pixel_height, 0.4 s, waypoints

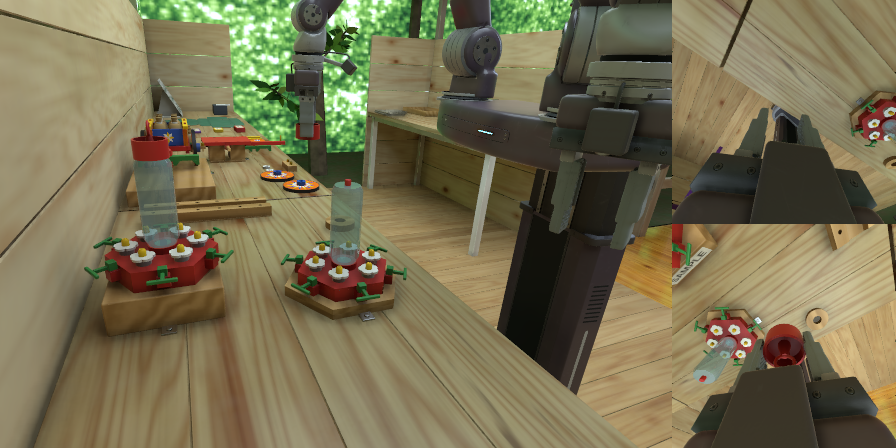R -58 130 904, 0 100 2, 1 -2 100, 52. L 259 138 371, 0 100 -1, -72 0 69, 44. Base. Camera 405, 1 37 93, 100 -4 0

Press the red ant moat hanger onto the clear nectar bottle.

R324140275499455499490 L589226267 B500500500
